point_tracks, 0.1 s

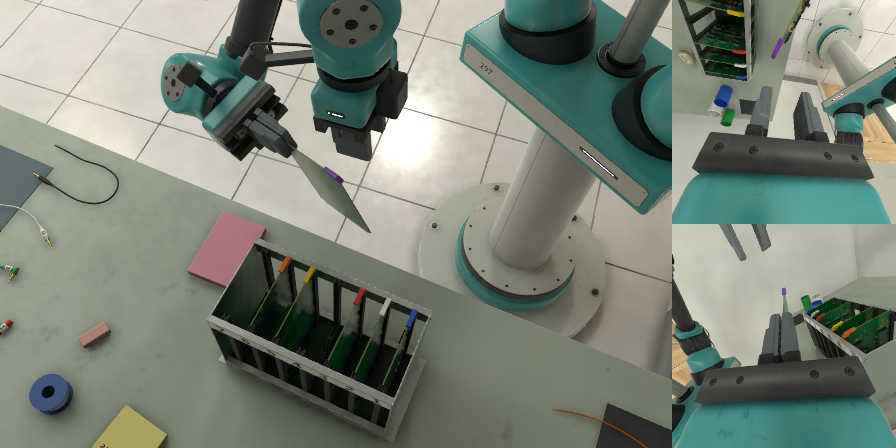R -69 -104 810, 68 49 -54, -65 74 -15, 1. L 27 -97 689, 9 50 86, 39 -82 43, 30. Camera 922, 0 -51 -86
0: (224.1, 102.8, 0.875)
1: (285.8, 133.9, 0.811)
2: (274.8, 145.8, 0.808)
10: (351.9, 50.4, 0.586)
11: (368.5, 114.7, 0.700)
12: (351.0, 149.8, 0.679)

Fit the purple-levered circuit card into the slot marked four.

0: (232.0, 110.7, 0.843)
1: (306.8, 140.4, 0.793)
2: (296.9, 151.9, 0.787)
10: (333.0, 52.3, 0.604)
11: (356.4, 116.4, 0.716)
12: (333.0, 148.4, 0.697)
